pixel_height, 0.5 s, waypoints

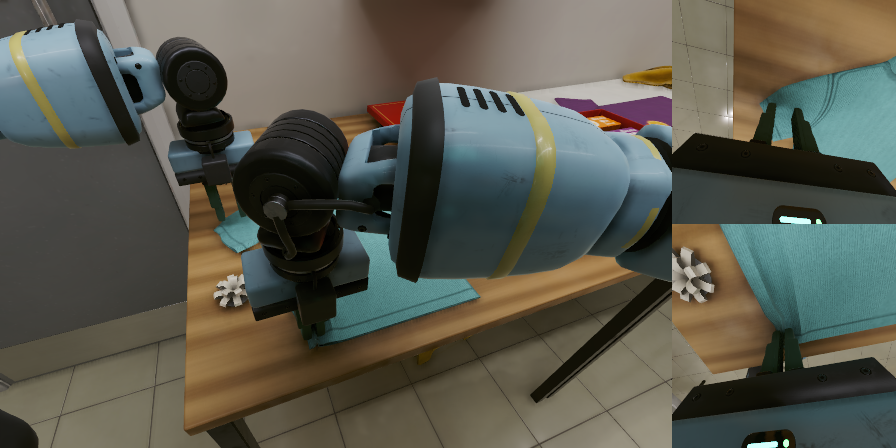R -28 326 192, 0 100 0, 95 0 32, 5. L -172 315 395, 1 100 0, 95 0 32, 23. Base. Head 17 41. Camera 349, 0 66 75, 100 0 0

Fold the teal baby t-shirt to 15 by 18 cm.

R311324023500500500501 L233218014500500500513 B500500500
